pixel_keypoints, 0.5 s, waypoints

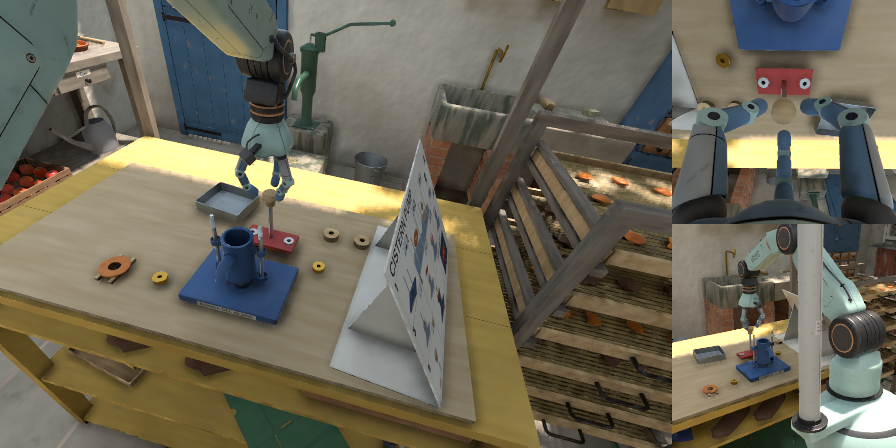R -138 -75 649, -11 77 63, -74 -49 47, 44, tips 0 -30 147, 26 15 146, -26 15 147. Base. Camera 547, 11 -77 -63

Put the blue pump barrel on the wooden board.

R415345380435454382406423408t500487500i512507501m488507500 B500500500
